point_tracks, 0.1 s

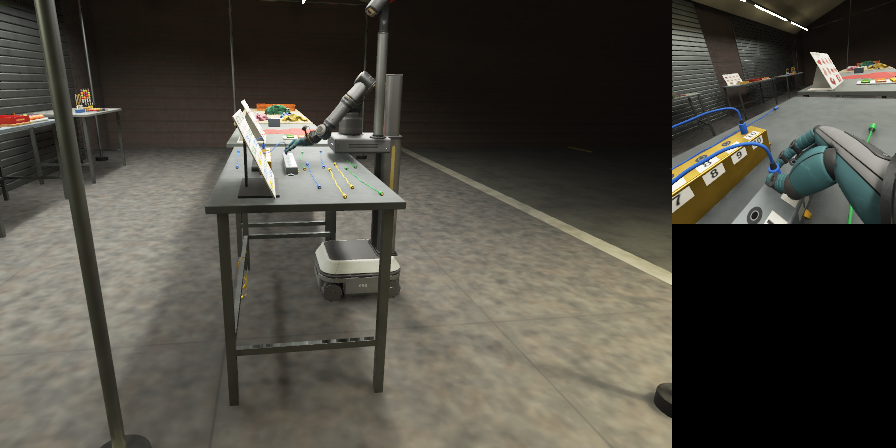R -251 -377 2223, -75 65 -10, -39 -31 87, 2, tips 15 29 104, 17 49 106, 6 37 52. Base. Camera 1203, 2 -95 -31
0: (303.9, 134.9, 2.235)
1: (286.8, 150.0, 2.213)
2: (285.6, 149.3, 2.232)
3: (0.015, 0.029, 0.104)
4: (0.017, 0.049, 0.106)
5: (0.006, 0.037, 0.052)
base: (0.000, 0.000, 0.000)

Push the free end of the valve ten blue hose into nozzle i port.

0: (303.8, 134.8, 2.235)
1: (286.7, 149.9, 2.214)
2: (285.6, 149.2, 2.231)
3: (0.015, 0.039, 0.101)
4: (0.017, 0.038, 0.101)
